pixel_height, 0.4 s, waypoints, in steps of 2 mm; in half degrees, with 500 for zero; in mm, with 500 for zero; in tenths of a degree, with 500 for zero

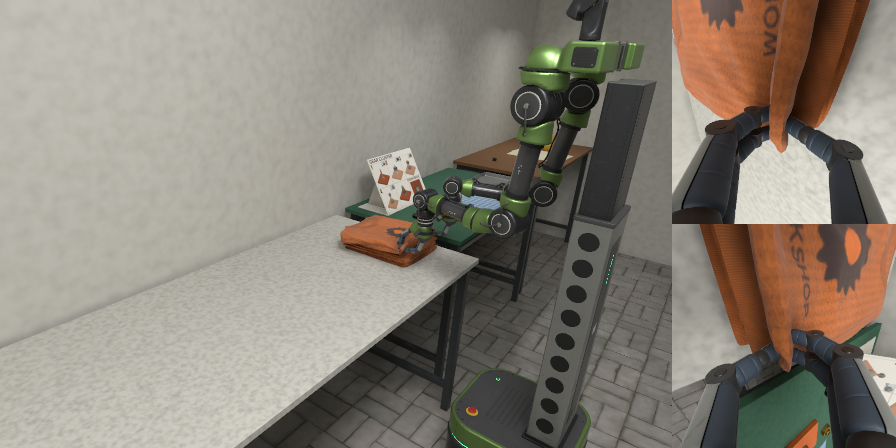R 446 789 1978, -46 82 35, -65 -58 49, 3, tips 0 -8 142, 12 13 146, -12 11 145. L 302 790 1791, -46 82 35, 65 57 -49, 4, tips 0 8 141, 12 -13 146, -12 -12 145. Base. Camera 1670, 1 36 93, 100 -3 0

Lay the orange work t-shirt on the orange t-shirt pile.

R431231440500500500529t500482504i500511501m500513502 L404248439500500500529t500518505i500490501m500488501 B500500500
